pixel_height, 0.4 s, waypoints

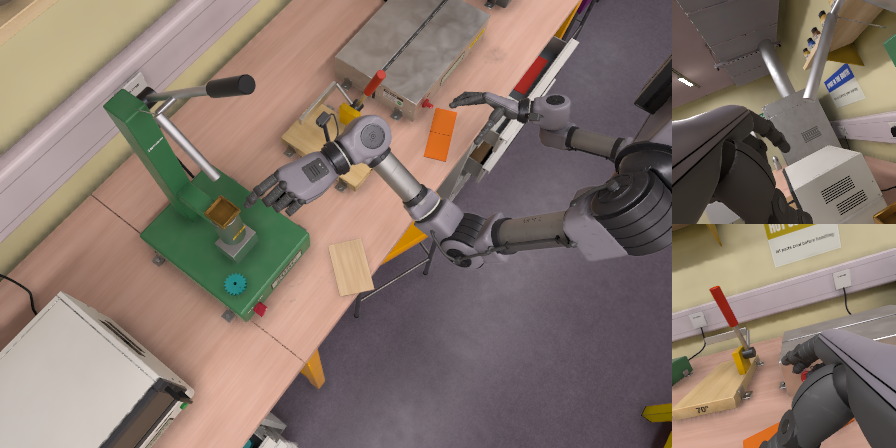R 342 1187 799, -77 54 -33, -53 -25 81, 96, tips 15 -12 123, 26 105 124, 5 106 125, -16 106 122, -40 102 103. L -135 868 411, -64 71 -29, 50 68 54, 45, tips 15 -5 125, 24 -87 126, 5 -44 74, -11 -40 66, -27 -38 60. Base. Camera 1291, -1 92 39, 100 1 0

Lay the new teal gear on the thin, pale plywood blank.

R465121104 L250246291550493495499t500500500i500501500m500500500r500499500l500499500 B500500500
